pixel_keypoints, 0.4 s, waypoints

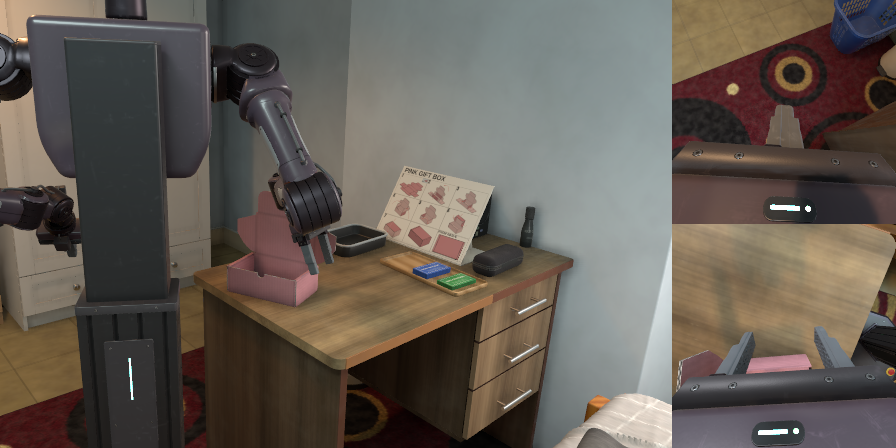R -35 96 1397, 28 95 14, -42 25 -87, 72. L -670 70 1476, -17 55 82, 98 -2 21, 0. Base. Camera 610, 4 -96 -29

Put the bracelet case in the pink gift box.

R528473524546532529539550527 L227501501243539501232540500 B500500500
